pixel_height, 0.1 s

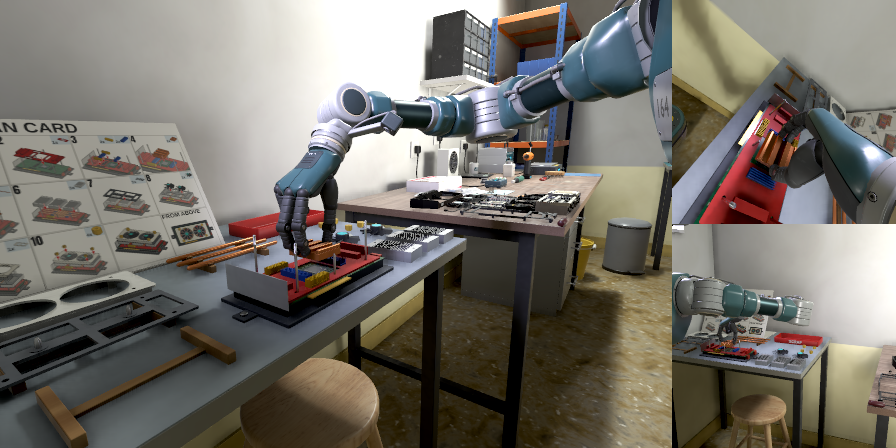R -37 144 530, 1 100 0, -61 0 -79, 43, tips 15 18 124, 23 75 125, 7 75 125, -10 42 56, -22 42 51. Base. Camera 213, -1 22 98, 100 3 0

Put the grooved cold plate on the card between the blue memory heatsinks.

R313246061500500500485t502519496i499490498m500492498r500500501l501499501 B500500500
